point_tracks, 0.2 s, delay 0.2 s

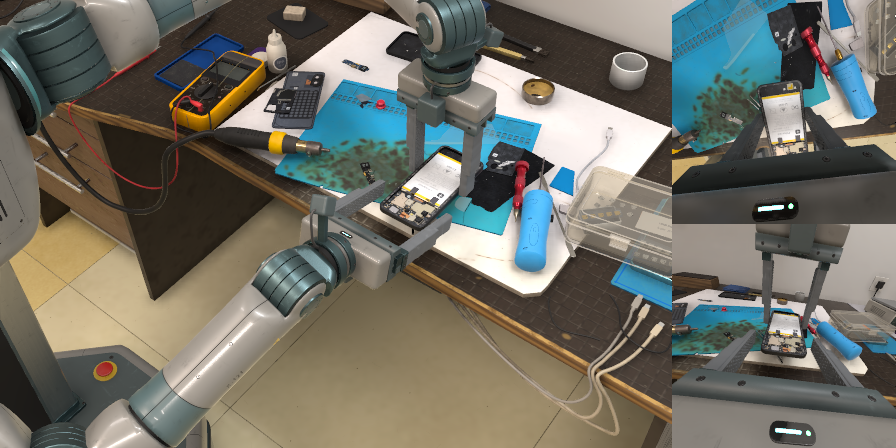R 104 -24 1198, 62 -38 69, 77 43 -46, 104. L 153 -74 1232, 5 69 72, 77 43 -46, 76. Camera 921, -4 -69 -72
0: (357.4, 239.3, 1.115)
1: (373.6, 187.6, 1.226)
2: (445.1, 224.9, 1.169)
10: (444.2, 107.5, 1.145)
11: (468.2, 186.1, 1.210)
12: (413.3, 159.3, 1.254)

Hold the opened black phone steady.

0: (365.8, 234.8, 1.127)
1: (384.8, 185.9, 1.235)
2: (448.5, 218.4, 1.183)
10: (443.9, 107.5, 1.144)
11: (466.3, 185.2, 1.210)
12: (414.7, 160.2, 1.252)
